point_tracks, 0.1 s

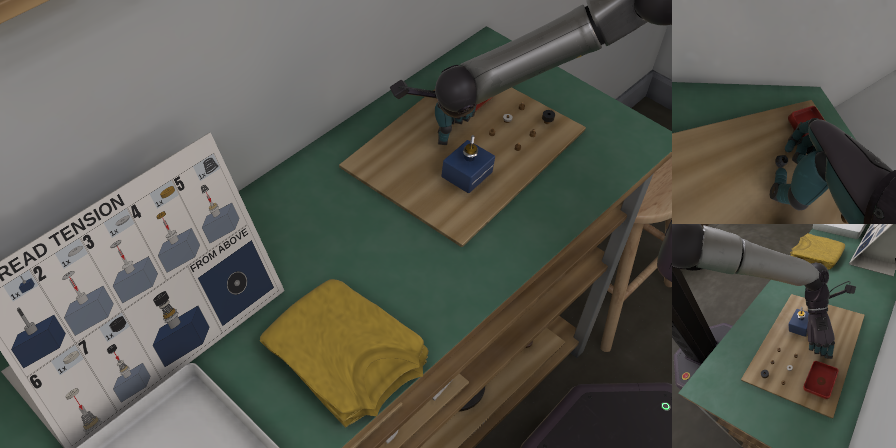R 210 -179 1694, 0 65 76, 16 -75 64, 15, tips 17 26 106, 17 68 107, 6 44 74, -10 40 66, -21 39 60. Base. Camera 1186, 0 -65 -76
0: (448.9, 83.1, 1.603)
1: (442.2, 136.8, 1.683)
2: (443.7, 124.6, 1.705)
3: (0.017, 0.026, 0.106)
4: (0.017, 0.068, 0.107)
5: (0.006, 0.044, 0.074)
6: (-0.010, 0.040, 0.066)
7: (-0.021, 0.039, 0.060)
base: (0.000, 0.000, 0.000)

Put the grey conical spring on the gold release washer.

0: (448.8, 84.5, 1.604)
1: (442.0, 138.1, 1.685)
2: (443.5, 125.9, 1.707)
5: (0.006, 0.044, 0.075)
6: (-0.010, 0.041, 0.066)
